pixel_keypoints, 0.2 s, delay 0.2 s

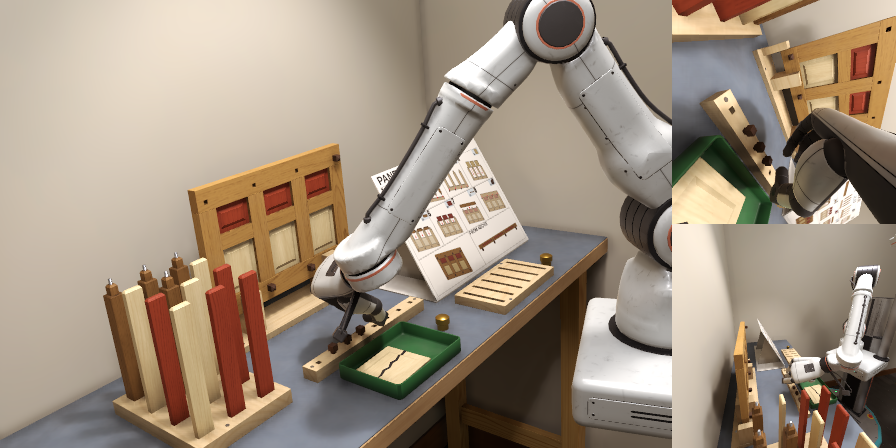R 50 172 1257, 44 52 73, -75 -23 62, 9, tips 24 45 154, 25 89 157, 9 61 105, -14 58 93, -30 56 85. Base. Camera 610, -11 -95 -30

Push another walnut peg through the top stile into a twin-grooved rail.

R498600502531644504521638501t501503499i501496498m500501499r500500499l500500498
